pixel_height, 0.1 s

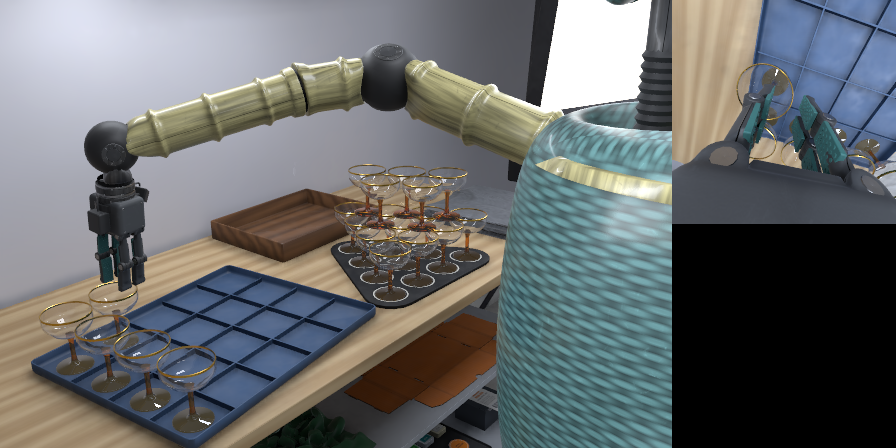R -392 480 1113, -8 99 6, 81 10 -57, 35. Camera 631, -1 34 94, 100 3 0

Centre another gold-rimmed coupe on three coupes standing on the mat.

R122276145
